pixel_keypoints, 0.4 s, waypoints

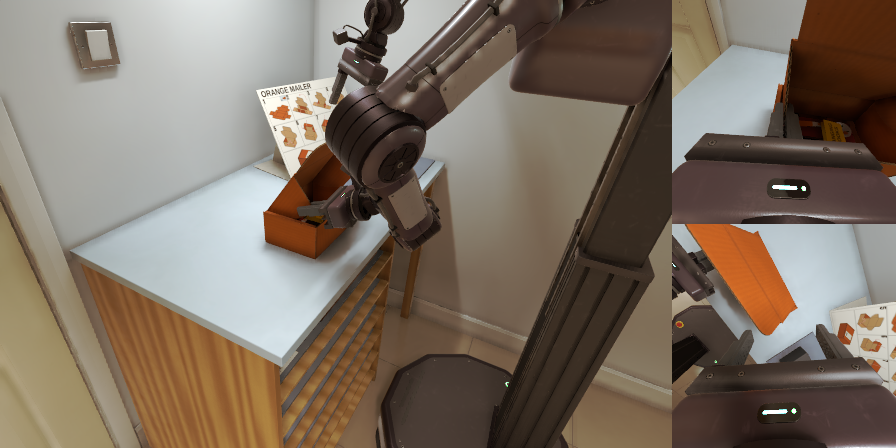R 24 -271 887, -37 77 52, -56 -63 54, 91. L -70 -31 834, -86 6 50, 41 -49 77, 2. Base. Camera 513, 4 -86 -51

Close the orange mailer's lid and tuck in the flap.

R502241463503338465464308440 L515470499469475497466480503 B500500500
